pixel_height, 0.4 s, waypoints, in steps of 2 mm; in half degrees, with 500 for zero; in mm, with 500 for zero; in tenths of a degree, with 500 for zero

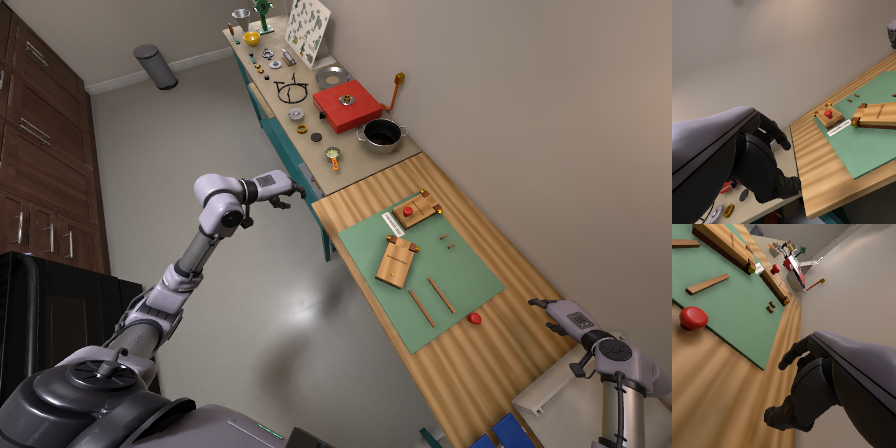R 637 740 52, 27 95 17, -35 -7 93, 36, tips 15 12 124, 24 81 126, 5 44 74, -11 40 66, -27 38 59. L -124 573 357, 29 94 18, -79 34 -51, 24, tips 15 -20 125, 23 -73 125, 5 -44 74, -11 -40 66, -27 -38 59. Base. Camera 1720, 0 90 44, 100 0 0

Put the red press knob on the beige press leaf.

R540313489500500500500t500501500i500500500m500500500r500500500l500500499 L293199573500500500501t500500499i500500500m500500499r500500500l500499500 B434585513
